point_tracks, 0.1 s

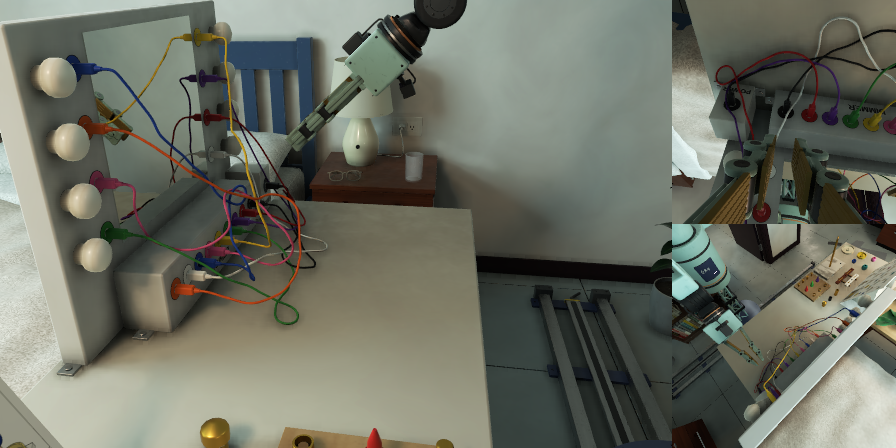R -65 -169 1053, -70 59 41, -18 41 -90, 21. Camera 479, -2 -91 -41
0: (345.8, 90.2, 1.005)
1: (303.3, 130.9, 1.072)
2: (298.2, 136.6, 1.035)

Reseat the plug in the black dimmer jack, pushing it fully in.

0: (352.3, 69.1, 0.988)
1: (310.4, 110.1, 1.068)
2: (302.0, 118.9, 1.005)
